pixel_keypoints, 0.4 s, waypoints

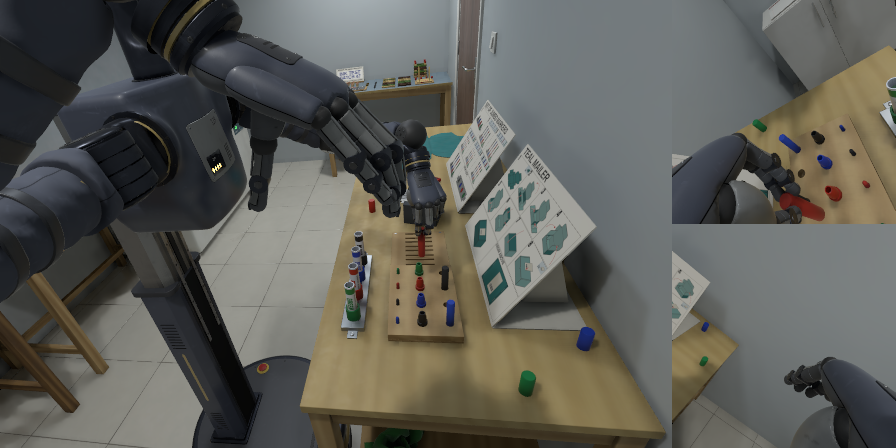R -13 -25 312, 13 85 52, 98 -5 -17, 96, tips 15 -12 123, 21 106 124, 4 106 125, -13 107 122, -28 104 102. L 203 10 860, 15 85 51, -11 -50 86, 8, tips 15 -35 124, 24 -56 126, 6 -60 125, -10 -40 59, -21 -39 53. Base. Camera 657, -13 -85 -52

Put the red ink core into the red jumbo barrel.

R458228500 L540431470544498467546505475t501489496i499506498m500506497r499498498l500499498 B500500500
